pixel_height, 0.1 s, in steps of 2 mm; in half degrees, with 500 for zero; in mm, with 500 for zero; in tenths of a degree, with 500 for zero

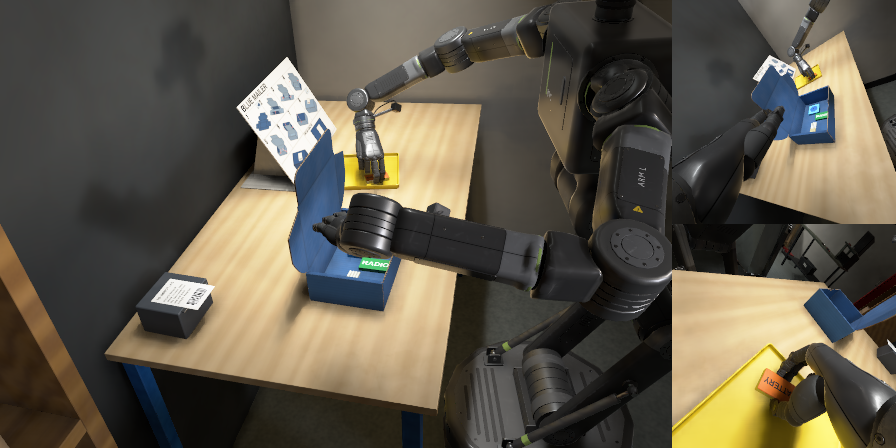R 49 830 1437, 0 100 1, 15 1 -99, 31, tips 15 22 124, 23 68 125, 6 68 125, -10 40 61, -21 40 54. L -10 578 711, -4 98 17, 25 18 -95, 30, tips 55 -104 74, 27 -143 97, 4 -154 102, -18 -145 97, -40 -123 86. Base. Camera 1649, -5 57 82, 100 9 0

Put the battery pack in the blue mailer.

R376175409500500500485t501513497i499494499m500496499r500501497l500500498 L360265535500500500501t499500501i500499500m500501500r500501500l500500500
